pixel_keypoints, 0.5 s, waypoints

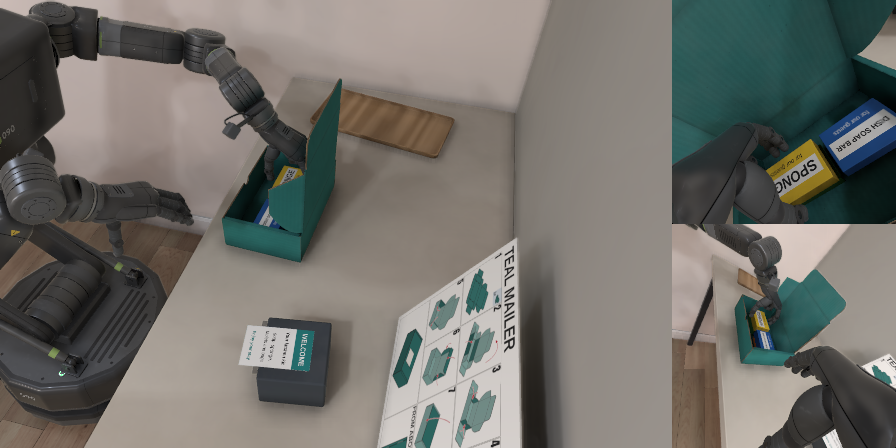R -312 11 937, 9 62 78, 78 -54 33, 96, tips 15 -12 123, 21 106 124, 4 106 126, -13 107 121, -28 104 102. L -103 -98 1241, -5 70 71, -96 -23 17, 70, tips 15 -4 124, 24 -89 126, 6 -89 125, -10 -41 65, -22 -39 59. Base. Camera 1674, 4 -70 -71

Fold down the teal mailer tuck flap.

R286436500283537500344481500t500500500i500500501m500500500r500499500l500500500 L452328460432392463474406462t500500500i500500500m500500500r500501500l500500500 B500500500
